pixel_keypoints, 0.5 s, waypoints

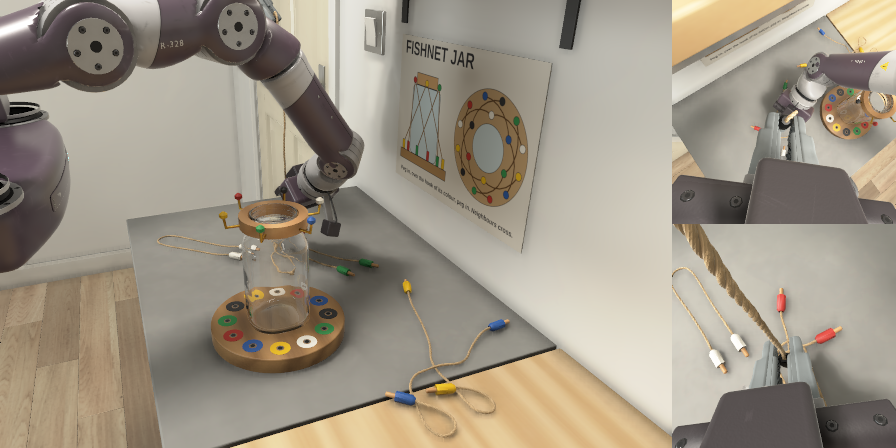R -93 -18 1030, -45 41 79, 77 -27 58, 12. L -112 -339 904, 57 81 12, -37 39 -84, 12. Base. Camera 487, 0 -91 -42

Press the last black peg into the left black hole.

R505445456471493463480488457 L380120475416201473424200461 B500500500
